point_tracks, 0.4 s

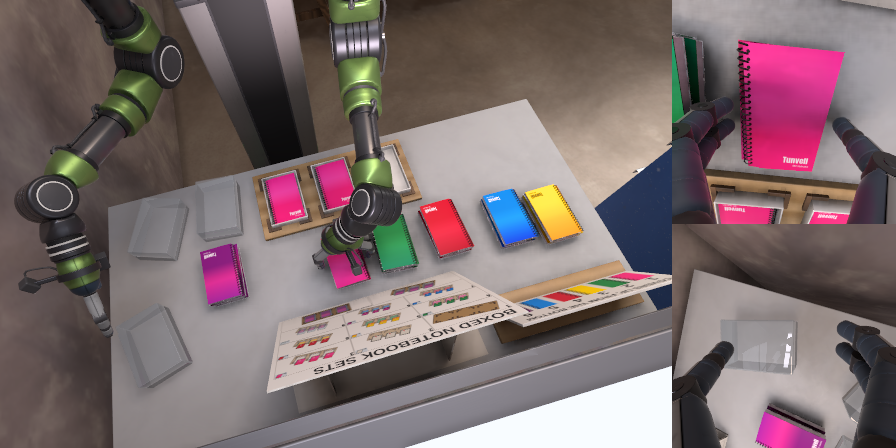R -466 162 747, -14 71 69, -60 -62 51, 102, tips 0 -60 146, 12 59 147, -12 59 146. L 20 78 902, 6 41 91, -95 31 -7, 98, tips 0 58 145, 12 -56 147, -12 -57 147. Base. Camera 881, -6 -40 -91
0: (77.3, 267.3, 0.665)
1: (106.2, 329.6, 0.716)
2: (88.9, 284.3, 0.778)
3: (0.000, -0.060, 0.146)
4: (0.012, 0.059, 0.147)
5: (-0.012, 0.059, 0.146)
10: (340.9, 237.2, 0.793)
11: (319.8, 264.0, 0.898)
12: (367.0, 248.3, 0.906)
13: (0.000, 0.058, 0.145)
14: (0.012, -0.056, 0.147)
15: (-0.012, -0.057, 0.147)
base: (0.000, 0.000, 0.000)

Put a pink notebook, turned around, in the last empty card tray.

0: (77.3, 267.0, 0.665)
1: (106.1, 329.4, 0.716)
2: (88.8, 283.9, 0.779)
3: (0.000, -0.060, 0.145)
5: (-0.012, 0.060, 0.146)
10: (341.0, 237.3, 0.793)
11: (324.7, 262.5, 0.899)
12: (362.3, 250.0, 0.906)
13: (0.000, 0.046, 0.145)
14: (0.012, -0.044, 0.147)
15: (-0.012, -0.046, 0.147)
